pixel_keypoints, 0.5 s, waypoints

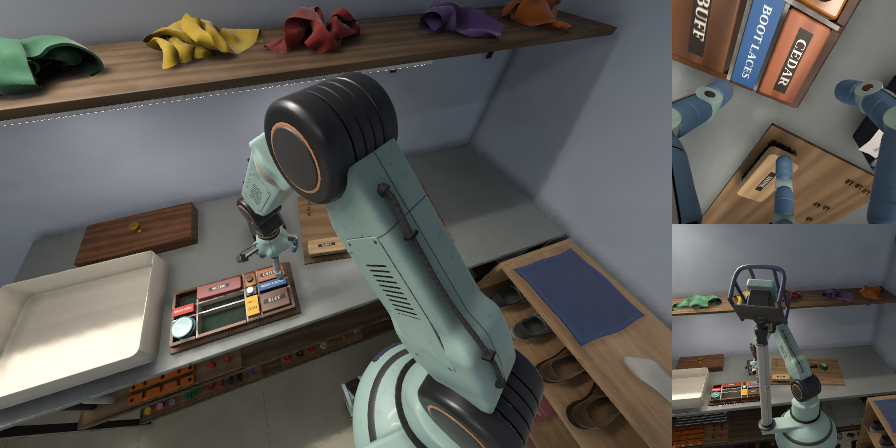R -176 110 745, -1 60 80, -22 -78 59, 95, tips 0 -55 147, 48 27 146, -48 28 146. Base. Head -18 53. Camera 765, 0 -61 -80

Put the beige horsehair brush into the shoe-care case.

R494470599497528588492485587t500500500i500500500m500500500 B500500500
